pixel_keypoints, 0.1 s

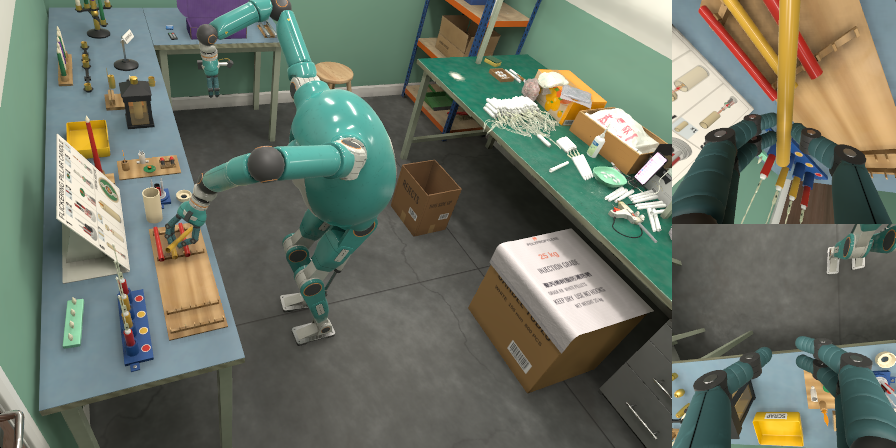R -478 -520 1903, -10 63 77, 25 77 -59, 26, tips 0 -22 145, 12 21 146, -12 21 146. L -503 55 1541, -54 76 35, 83 56 6, 11, tips 0 15 145, 12 -13 146, -12 -14 146. Base. Camera 1260, 14 -72 -67

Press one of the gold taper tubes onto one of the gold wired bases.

R374260500377294502378306498t500500500i500500500m500500500 L357481498342528498337522498t500485493i500512495m500511496 B500500500
